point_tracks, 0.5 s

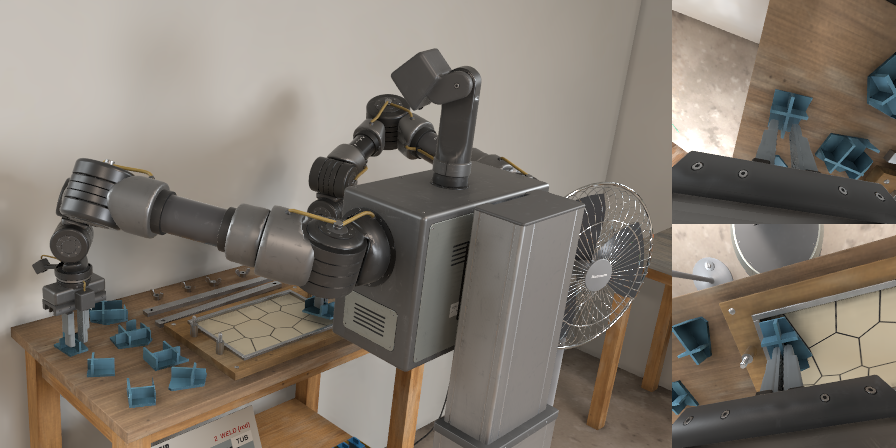R -33 171 1760, -8 94 33, -73 18 -66, 3. L -513 224 1576, -7 94 34, 64 -22 74, 18. Base. Camera 808, 8 -94 -33
0: (324.1, 250.0, 1.720)
1: (324.0, 299.3, 1.768)
2: (316.4, 301.8, 1.753)
10: (73.1, 281.1, 1.535)
11: (83.7, 333.6, 1.590)
12: (67.0, 339.7, 1.562)
base: (0.000, 0.000, 0.000)

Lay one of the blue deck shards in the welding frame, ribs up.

0: (325.1, 256.5, 1.726)
1: (324.4, 305.6, 1.773)
2: (317.7, 307.8, 1.759)
10: (73.3, 284.8, 1.539)
11: (83.8, 337.1, 1.593)
12: (67.1, 343.2, 1.565)
